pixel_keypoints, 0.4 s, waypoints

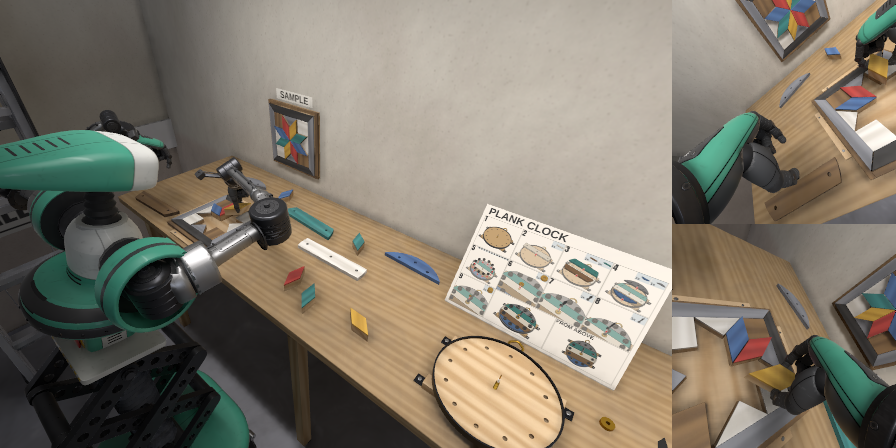R -359 -68 1301, -2 83 56, -6 -56 83, 21, tips 15 22 124, 15 71 125, 6 45 63, -10 42 56, -22 42 51. L -647 -208 1296, -2 82 57, -64 43 -63, 28, tips 15 -17 124, 15 -77 126, 6 -43 74, -10 -40 66, -22 -39 59. Base. Camera 764, 2 -82 -57

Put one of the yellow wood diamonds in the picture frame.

R393425509398471515399466505t500511498i501489498m500500500r500500500l500500500 L316368500318419497332410502t500499500m500500500r500500500l500500500 B500500500
